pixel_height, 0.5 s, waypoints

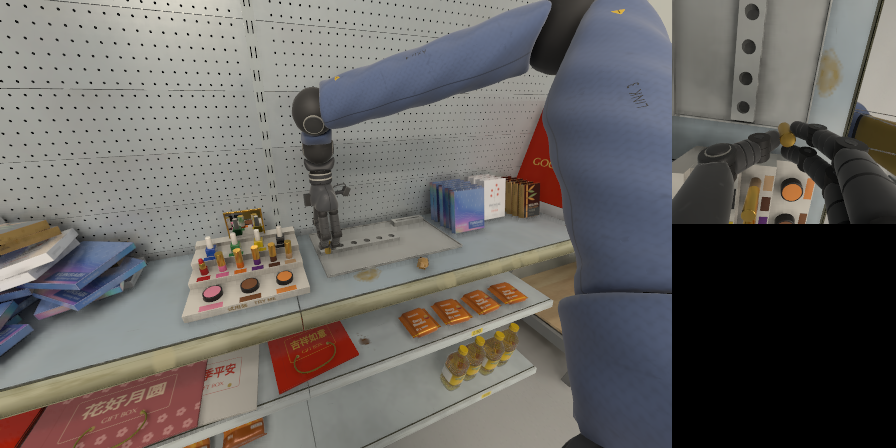R -31 358 556, 5 100 -5, 41 -7 -91, 4, tips 0 -15 176, 15 17 179, -15 7 175. Base. Head -18 28. Camera 451, 0 47 88, 100 0 0

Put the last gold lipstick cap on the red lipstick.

R285229147497500500496t500511496i500484494m500499500 B500500500
